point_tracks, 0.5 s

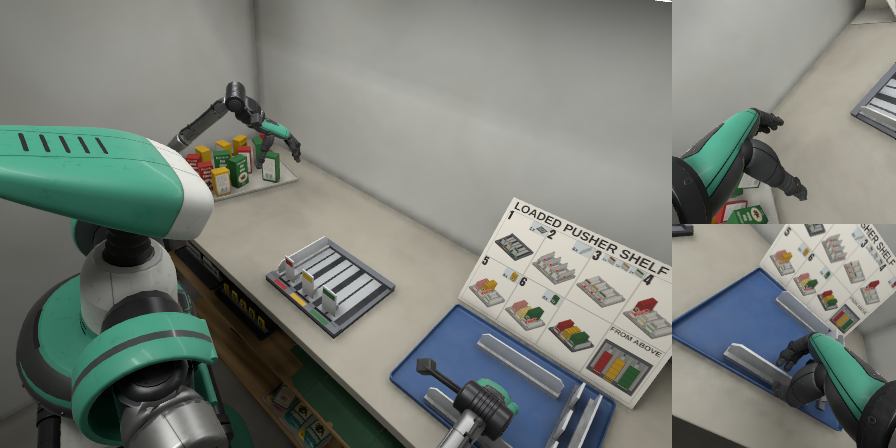R 256 369 738, -6 80 60, 68 -40 61, 24, tips 15 27 124, 24 66 125, 6 67 125, -10 40 66, -22 39 60. L -167 -182 1133, -6 80 60, -88 24 -41, 96, tips 15 12 123, 21 -106 124, 4 -106 125, -13 -107 122, -28 -104 102. Base. Camera 772, 6 -80 -60
0: (488.9, 382.4, 0.666)
1: (464.6, 425.8, 0.725)
2: (475.6, 409.5, 0.751)
3: (0.015, 0.027, 0.124)
4: (0.024, 0.066, 0.125)
5: (0.006, 0.067, 0.125)
6: (-0.010, 0.040, 0.066)
7: (-0.022, 0.039, 0.060)
10: (276.5, 121.0, 1.061)
11: (258.6, 163.9, 1.109)
12: (296.1, 156.9, 1.157)
13: (0.015, 0.012, 0.123)
14: (0.021, -0.106, 0.124)
15: (0.004, -0.106, 0.125)
16: (-0.013, -0.107, 0.122)
17: (-0.028, -0.104, 0.102)
base: (0.000, 0.000, 0.000)

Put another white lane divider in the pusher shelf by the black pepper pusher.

0: (488.7, 382.8, 0.667)
1: (465.5, 424.6, 0.728)
2: (474.5, 411.2, 0.750)
3: (0.015, 0.031, 0.124)
4: (0.024, 0.062, 0.125)
5: (0.006, 0.063, 0.125)
7: (-0.021, 0.039, 0.060)
